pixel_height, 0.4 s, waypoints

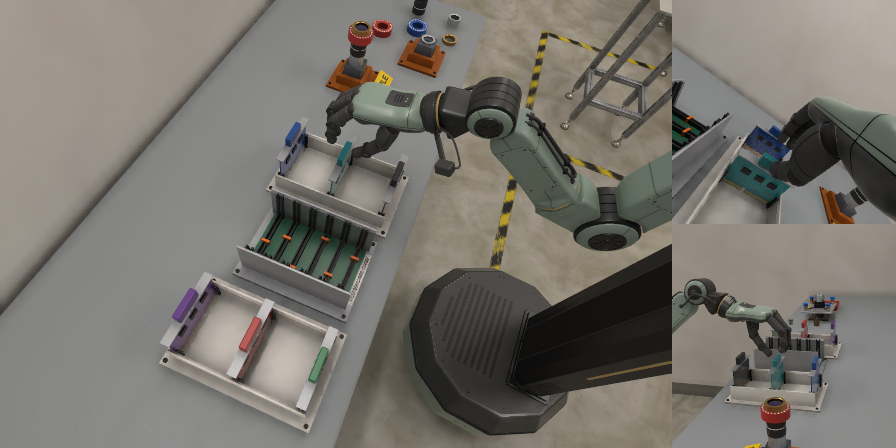R 72 558 485, -37 92 15, -85 -40 35, 34, tips 20 30 149, 27 83 150, 5 83 150, -16 83 145. Camera 698, 8 87 48, 100 -9 0

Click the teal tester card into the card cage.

R345150115500500499487t500507500i500494500m500491500r500492500
